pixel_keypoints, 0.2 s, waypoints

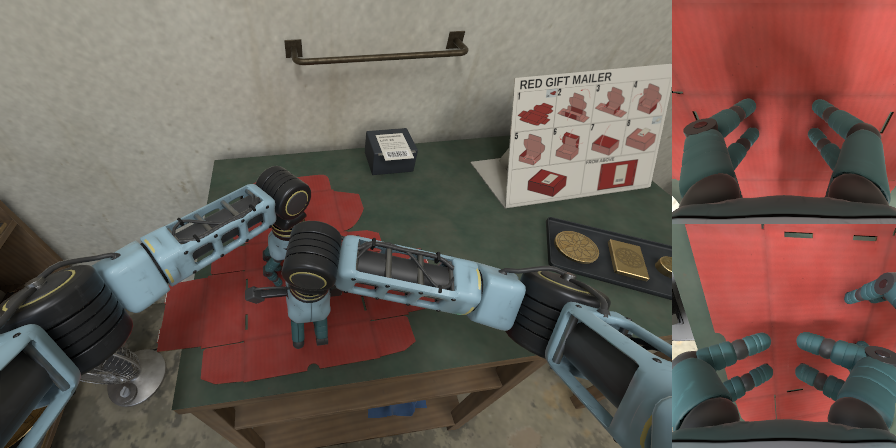R -55 161 589, -12 55 83, -16 -83 53, 22, tips 19 -19 109, 19 19 109, -19 19 109, -19 -19 109. L -83 98 686, 0 67 74, 99 -12 11, 58, tips 18 37 131, 19 -37 131, -19 -37 131, -19 37 131. Base. Camera 593, 0 -67 -74

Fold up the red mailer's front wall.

R483590535469654508466629504t500505500i500495500m500495500r500505500 L454518512477570510443576511t501500500i500501500m500501501r500500501 B500500500
